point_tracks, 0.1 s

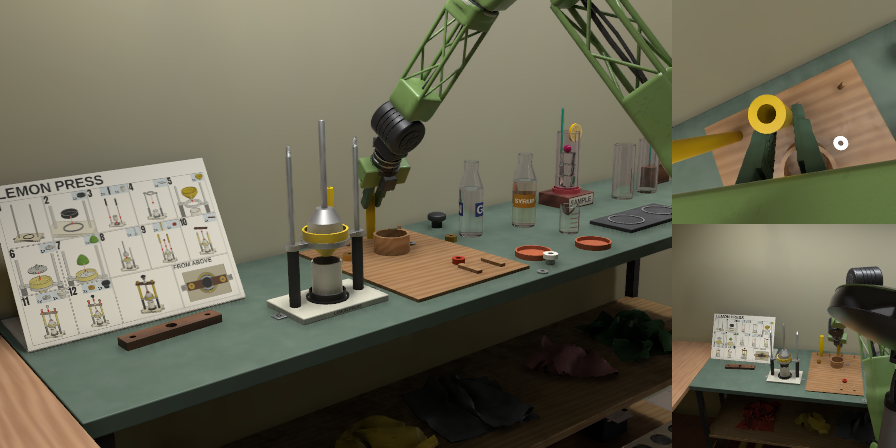R 78 -42 1875, -22 67 71, 91 -13 40, 20. Base. Camera 536, -3 -97 -25
0: (382.0, 167.6, 1.790)
1: (361.0, 205.8, 1.867)
2: (376.3, 203.7, 1.883)
base: (0.000, 0.000, 0.000)

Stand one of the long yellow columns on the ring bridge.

0: (381.4, 154.9, 1.774)
1: (362.1, 193.7, 1.853)
2: (373.8, 192.2, 1.865)
